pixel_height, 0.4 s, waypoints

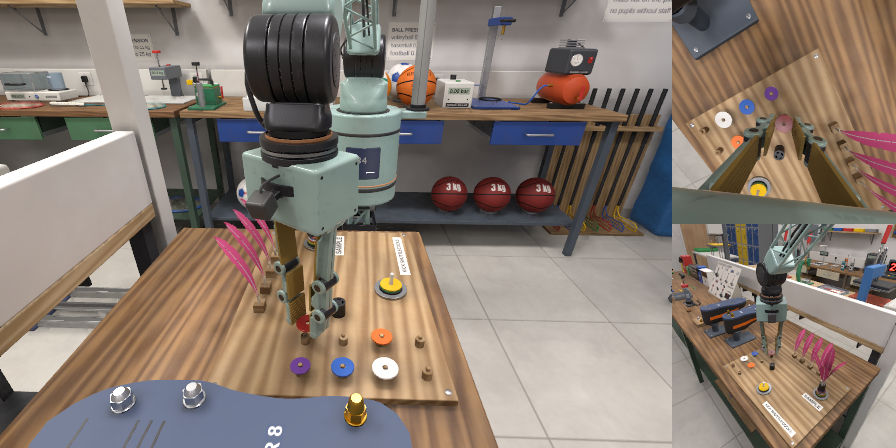R -42 356 403, 0 100 -1, -79 0 61, 33. Camera 411, 0 46 89, 100 0 0

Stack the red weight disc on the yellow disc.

R377264073500500500492
